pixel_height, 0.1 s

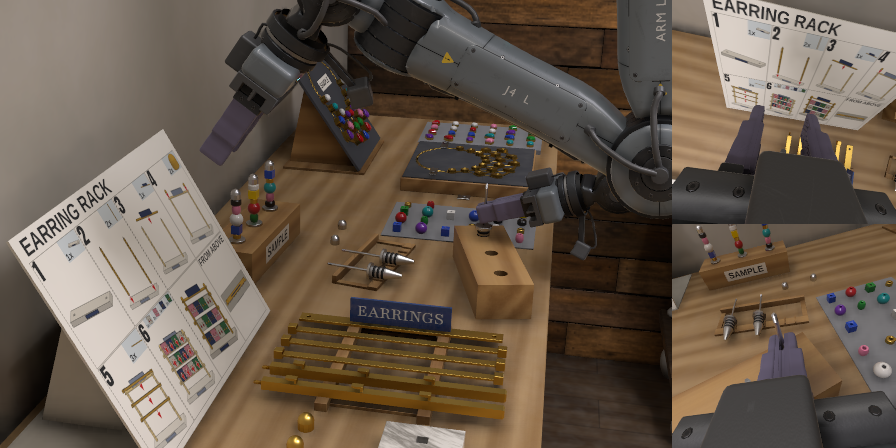R 243 560 1495, -88 34 32, 34 0 94, 3. L -116 315 1045, -56 82 12, 21 0 98, 40. Base. Camera 655, 0 36 93, 100 -1 0

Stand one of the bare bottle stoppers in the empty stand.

R485218083500500500521 L223142339 B500500500
